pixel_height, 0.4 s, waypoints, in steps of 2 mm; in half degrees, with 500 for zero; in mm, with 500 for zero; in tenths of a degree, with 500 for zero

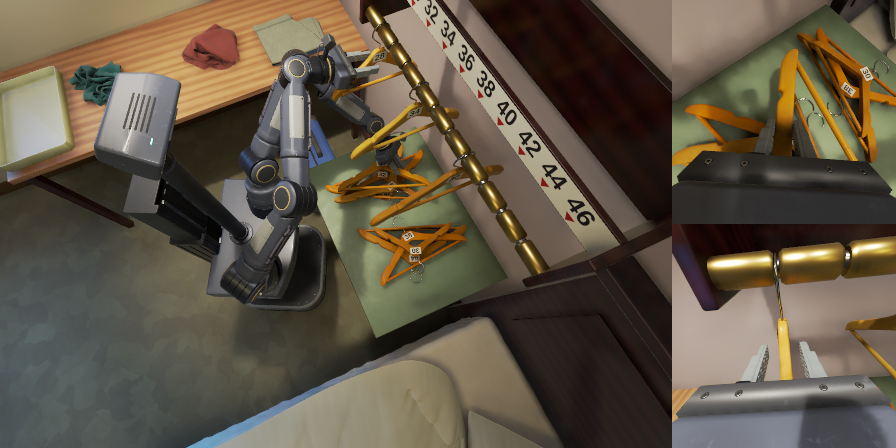R 65 682 696, 89 24 38, 39 0 -92, 44. L 199 1113 599, 50 78 -39, -46 -14 -88, 25. Base. Camera 1966, -4 95 32, 100 4 0

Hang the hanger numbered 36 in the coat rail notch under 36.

R355065647499499499500 L396165444474481500475 B500501499
